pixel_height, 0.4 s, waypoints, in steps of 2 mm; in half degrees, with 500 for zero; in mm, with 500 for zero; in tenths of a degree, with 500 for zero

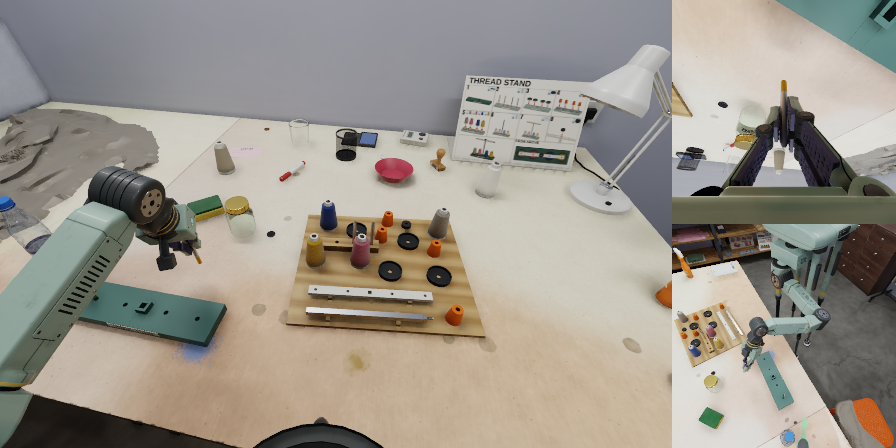R -318 473 454, -9 88 46, -98 1 -22, 8. Base. Camera 1346, 0 67 74, 100 0 0

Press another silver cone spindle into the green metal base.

R115271434500466500492 B500500500
